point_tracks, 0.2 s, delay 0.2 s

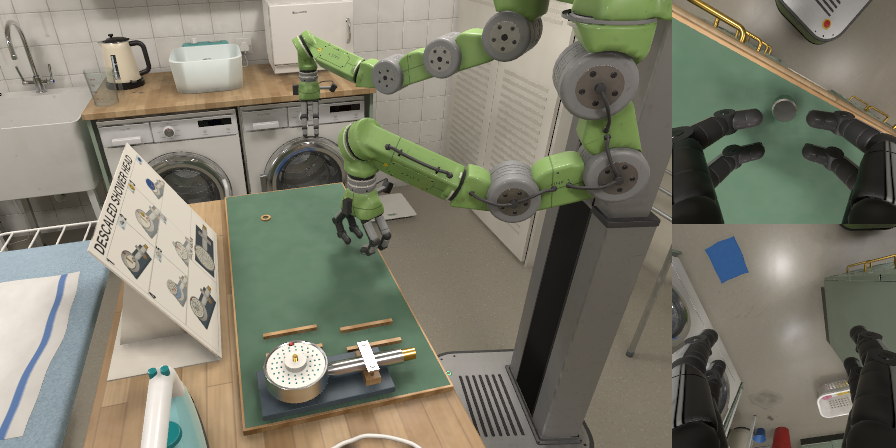R -83 -333 1621, 3 85 52, 3 52 -85, 126, tips 18 -74 147, 18 74 147, -18 74 147, -18 -74 147. L 58 50 1090, 3 85 52, 64 39 -66, 38, tips 18 27 131, 18 -27 131, -18 -26 131, -18 26 131. Base. Camera 653, -2 -85 -53
0: (308.2, 87.9, 1.558)
1: (310.5, 116.3, 1.683)
2: (309.8, 131.5, 1.559)
3: (0.018, -0.074, 0.147)
4: (0.018, 0.074, 0.147)
5: (-0.018, 0.074, 0.147)
6: (-0.018, -0.074, 0.147)
10: (360.8, 198.4, 1.027)
11: (369.5, 250.7, 1.071)
12: (352.2, 240.1, 1.109)
13: (0.018, 0.027, 0.131)
14: (0.018, -0.027, 0.131)
15: (-0.018, -0.026, 0.131)
16: (-0.018, 0.026, 0.131)
base: (0.000, 0.000, 0.000)

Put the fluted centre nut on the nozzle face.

0: (308.2, 87.9, 1.558)
1: (310.5, 116.3, 1.683)
2: (309.7, 131.5, 1.559)
10: (360.9, 207.5, 1.039)
11: (369.4, 258.8, 1.083)
12: (352.3, 248.0, 1.121)
15: (-0.018, -0.027, 0.131)
